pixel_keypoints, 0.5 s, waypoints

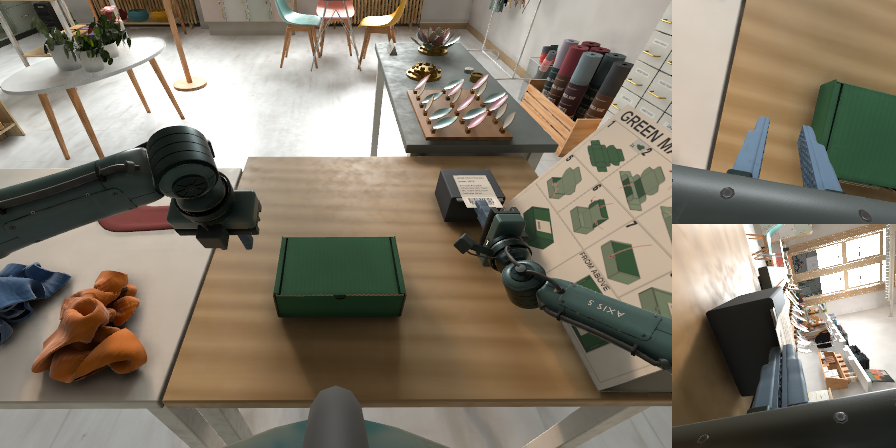R 305 -35 695, 0 -63 77, 0 -77 -63, 0. L -164 29 541, 0 45 89, 100 -1 0, 30. Base. Head 0 43. Camera 528, 0 -73 -68

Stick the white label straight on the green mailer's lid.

R689575358659508377661499381 L375470496415524497384525497 B500500499
